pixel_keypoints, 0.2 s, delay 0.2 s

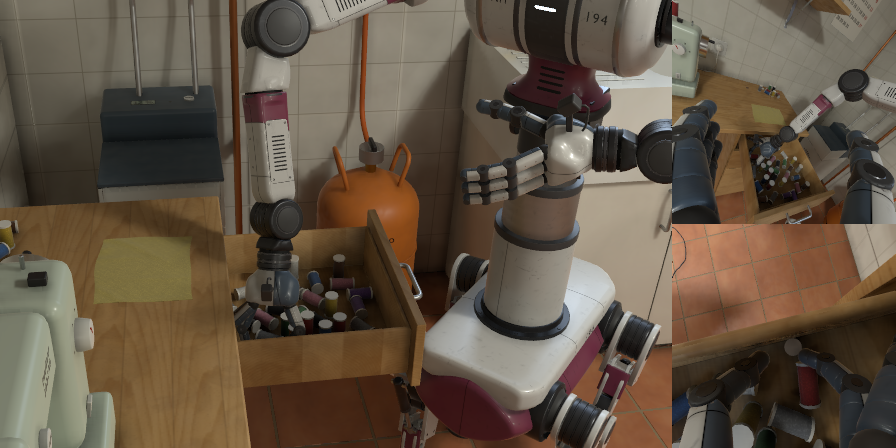R -116 223 1476, -6 100 5, -100 -6 -4, 29, tips 0 -24 145, 23 103 129, 0 22 146, -23 102 129. L 196 -106 1153, -95 -5 29, 23 -78 59, 126, tips 0 76 145, 23 -74 147, 0 -74 147, -23 -74 147. Camera 984, 3 -86 -51

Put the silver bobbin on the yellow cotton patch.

R426604503441707501410707499t500500500i500499500m500499500r500500500 L734386500
